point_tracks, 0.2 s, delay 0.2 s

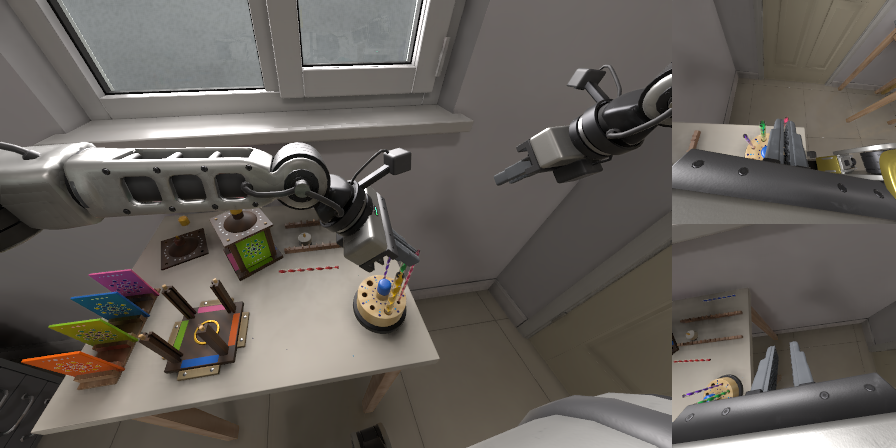R 319 -86 413, -13 22 97, 97 -16 17, 18. L 113 48 348, 74 49 47, -1 69 -72, 3. Base. Camera 472, 0 -73 -68
0: (587.4, 137.7, 0.297)
1: (499.1, 177.4, 0.410)
2: (516.6, 174.8, 0.416)
10: (353.8, 214.7, 0.292)
11: (409.3, 260.3, 0.340)
12: (405.9, 248.3, 0.356)
base: (0.000, 0.000, 0.000)

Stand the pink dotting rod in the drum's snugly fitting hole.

10: (353.5, 217.8, 0.296)
11: (408.2, 261.6, 0.344)
12: (405.4, 251.2, 0.359)
